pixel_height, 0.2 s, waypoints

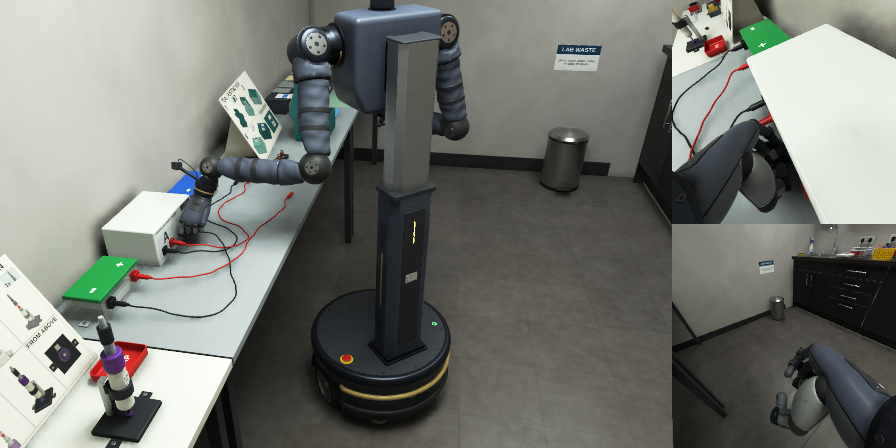R 197 781 2156, -22 79 57, 93 -1 37, 13, tips 17 27 106, 17 67 107, 6 43 74, -10 40 66, -22 39 59. L -468 860 1456, -27 91 31, 25 -24 94, 0, tips 14 -37 104, 19 -59 108, 7 -46 62, -10 -44 56, -22 -42 51. Base. Camera 885, -1 50 87, 100 2 0

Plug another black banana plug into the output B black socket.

R386124104500500500499t500499500i500500500m500500500r500500500l500500500 L185232024500501500503t500503500i499498500m500500500r500500500l500500500 B500500499
